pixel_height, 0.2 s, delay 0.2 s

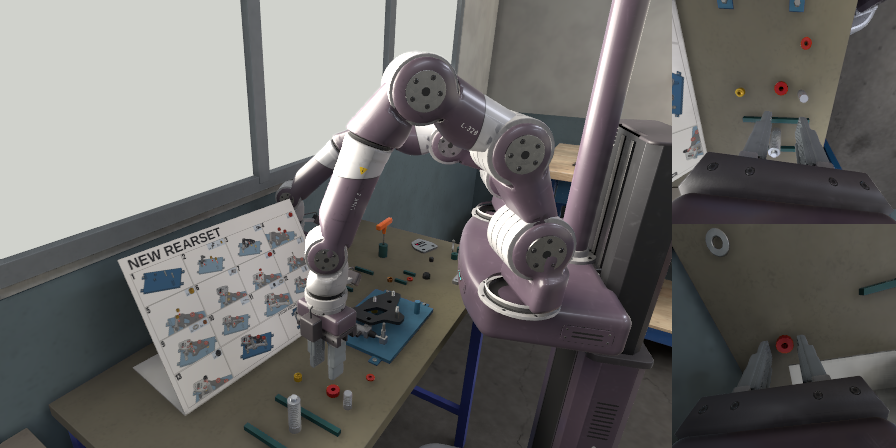R -116 593 1059, 1 100 0, 77 0 -63, 37. L -15 525 605, 0 100 0, 73 0 -68, 35. Base. Camera 623, 0 39 92, 100 0 0

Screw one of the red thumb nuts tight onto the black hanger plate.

R293275015499500501467 L331364076500425500499 B500500500
